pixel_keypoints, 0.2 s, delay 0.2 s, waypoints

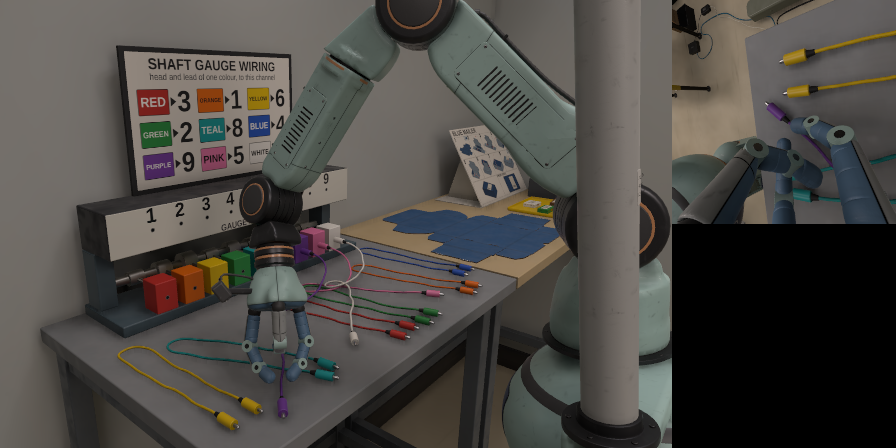R -79 211 737, 8 97 -24, -15 25 96, 26, tips 0 28 102, 15 8 146, -15 9 147. Base. Camera 1295, 1 -96 -27

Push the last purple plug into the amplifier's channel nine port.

R439616484446745480443742486t500500500i500500500m499500500 B499500500
